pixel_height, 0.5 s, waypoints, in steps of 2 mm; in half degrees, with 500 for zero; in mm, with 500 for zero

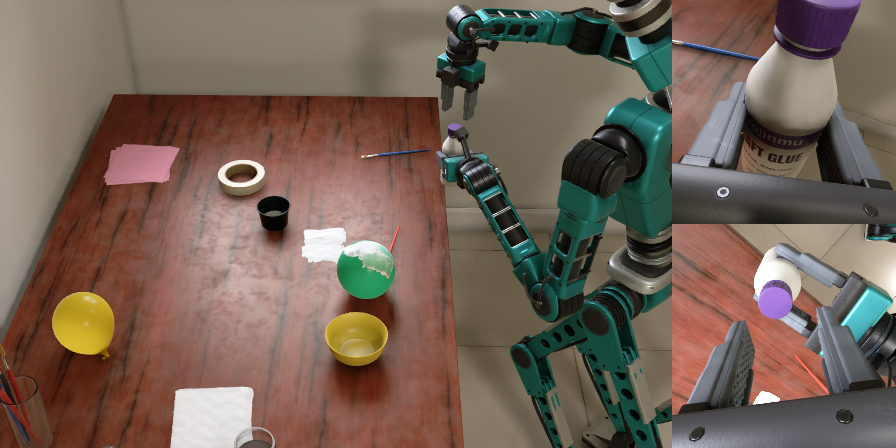R 252 1096 1762, 0 100 0, 74 0 -67, 48. L 250 1231 1772, -17 35 92, 98 0 18, 51. Camera 2075, -1 63 78, 100 2 0

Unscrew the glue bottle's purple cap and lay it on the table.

R455130460500500500500 L452155422500499500477
